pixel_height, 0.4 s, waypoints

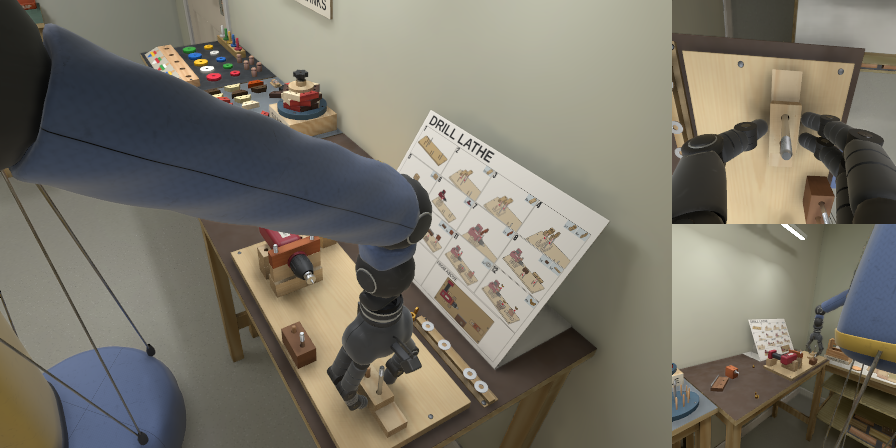R 63 692 443, -1 100 0, -87 0 -49, 42, tips 0 -33 176, 15 32 178, -15 31 178. Base. Camera 749, 0 63 78, 100 0 0

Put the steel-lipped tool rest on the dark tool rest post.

R373380064500501499505t500498500i500502500m500502500 B500500500
